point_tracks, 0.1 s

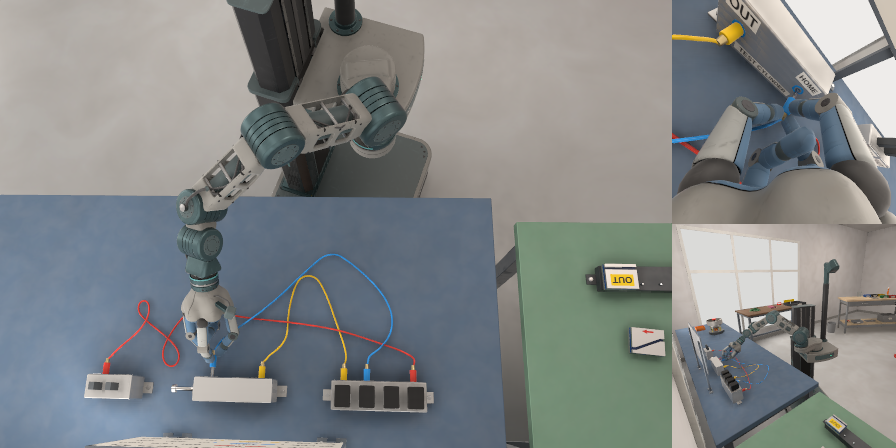R -275 280 1237, 2 93 36, -100 0 6, 3, tips 0 -14 156, 22 0 158, 0 8 159, 24 0 99. Base. Camera 1292, -5 -30 -95
0: (206.0, 301.1, 1.194)
1: (216.6, 348.9, 1.237)
2: (206.4, 348.7, 1.238)
3: (0.000, -0.014, 0.156)
4: (0.022, 0.000, 0.158)
5: (0.000, 0.008, 0.159)
6: (0.024, 0.000, 0.099)
base: (0.000, 0.000, 0.000)

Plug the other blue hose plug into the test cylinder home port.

0: (205.7, 302.1, 1.193)
1: (215.9, 349.9, 1.235)
2: (207.0, 349.8, 1.236)
3: (0.000, -0.006, 0.152)
4: (0.023, 0.000, 0.157)
5: (0.000, -0.005, 0.151)
